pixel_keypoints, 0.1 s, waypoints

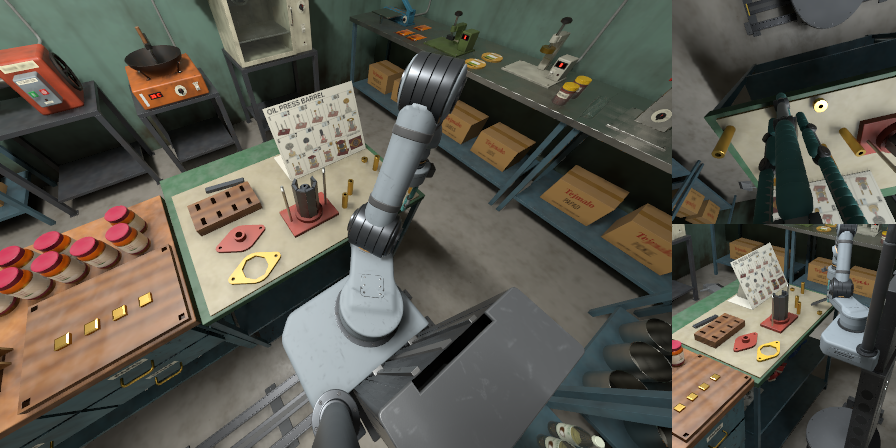R 235 -79 842, 0 54 84, -46 75 -48, 39. Base. Camera 746, 0 -55 -83

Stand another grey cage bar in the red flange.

R566418487560447485556460491 B500500500
